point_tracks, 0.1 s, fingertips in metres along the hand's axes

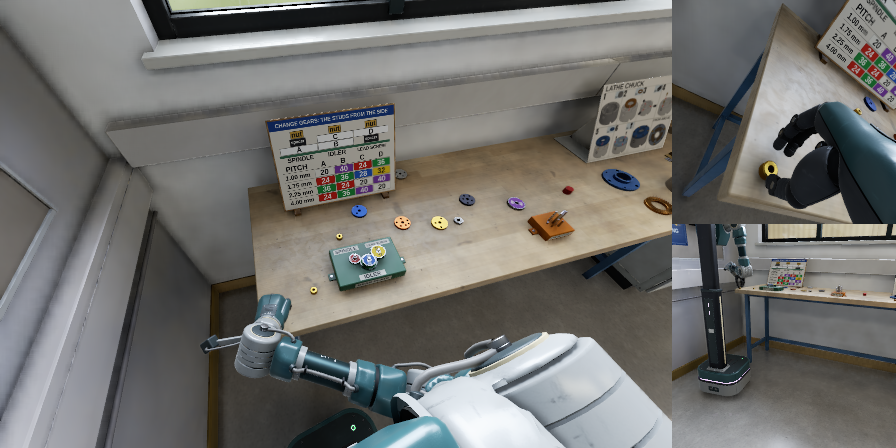R -166 251 712, -1 55 83, -6 -83 55, 28, tips 15 25 125, 24 68 126, 6 69 125, -10 40 66, -22 39 59. Base. Head -25 51. Camera 1601, 0 -63 -78
0: (262.5, 304.1, 0.612)
1: (271.8, 327.2, 0.699)
2: (272.9, 308.7, 0.725)
3 thumb: (0.015, 0.025, 0.125)
4 index: (0.024, 0.068, 0.126)
5 middle: (0.006, 0.069, 0.125)
6 ring: (-0.010, 0.040, 0.066)
7 little: (-0.022, 0.039, 0.059)
base: (0.000, 0.000, 0.000)
head: (-0.429, 0.894)

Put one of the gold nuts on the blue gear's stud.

0: (263.7, 306.4, 0.620)
1: (272.7, 328.8, 0.707)
2: (273.8, 310.5, 0.733)
3 thumb: (0.015, 0.026, 0.125)
5 middle: (0.006, 0.068, 0.126)
6 ring: (-0.011, 0.040, 0.066)
7 little: (-0.021, 0.038, 0.060)
